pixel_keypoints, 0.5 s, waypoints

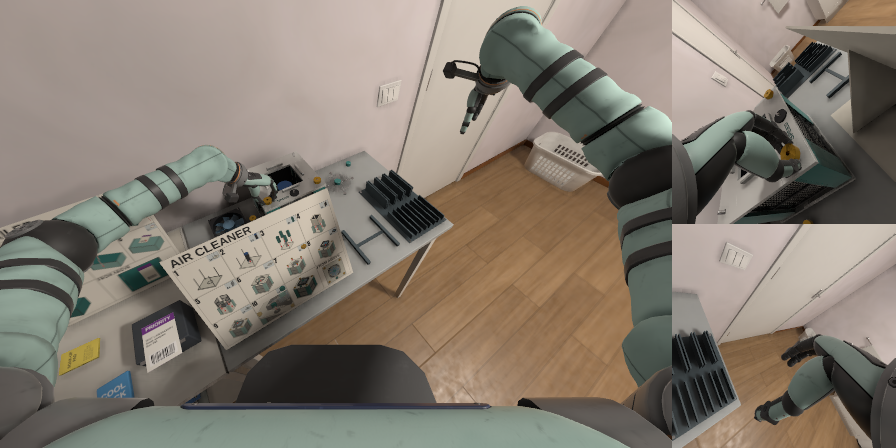R 322 -250 566, 0 63 77, 54 -65 53, 69, tips 12 -2 104, 18 80 105, 3 80 105. L -209 -72 700, -2 61 79, -77 50 -40, 17, tips 13 -25 104, 18 -56 105, 4 -54 104. Base. Head 0 52. Camera 705, 0 -61 -79

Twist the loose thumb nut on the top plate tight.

R655261501625359497635335504t500500500i500501500m500501500 L420416500427462511435463490t502482494i499513496m500505498 B500500500 E500499
